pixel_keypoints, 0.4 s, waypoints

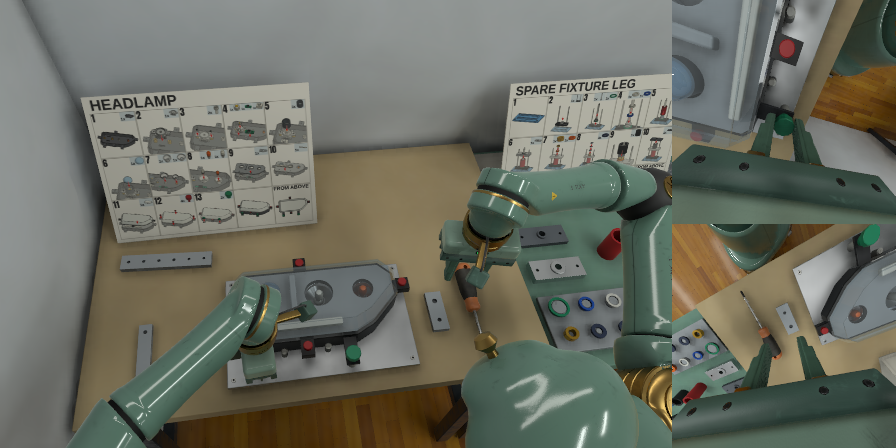R 213 84 840, -4 57 82, -100 -9 1, 36. L -128 236 848, -5 58 82, 22 80 -55, 25. Base. Camera 902, 4 -57 -82

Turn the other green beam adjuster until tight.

R645514500 L419663501424720504425691498
